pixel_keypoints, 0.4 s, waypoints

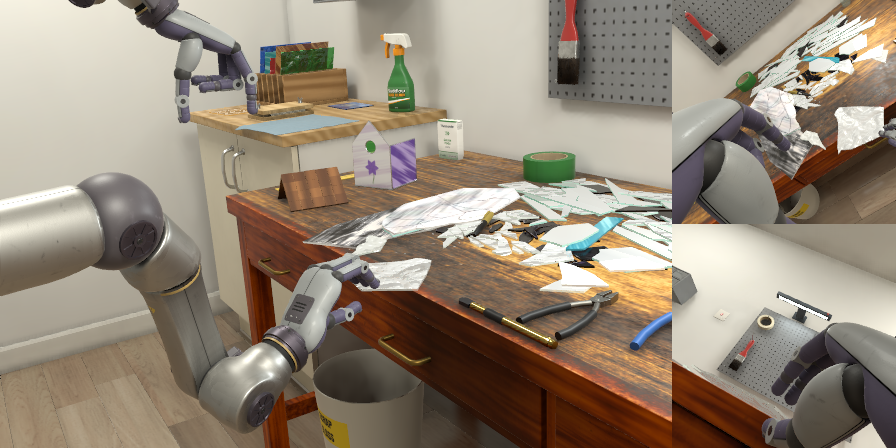R 28 102 1037, 65 5 76, 13 -99 -5, 24, tips 17 32 137, 24 72 138, 6 72 138, -14 72 134. L -175 -173 1054, 8 96 28, -87 20 -45, 54, tips 17 2 137, 27 -101 138, 5 -37 99, -11 -31 88. Camera 392, -8 -96 -28

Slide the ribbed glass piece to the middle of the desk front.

R473599516526610514528581515t500508500i500492500m500492500r501490500 L414220464410351471440343461t500480484i498519476m500500500r500500500
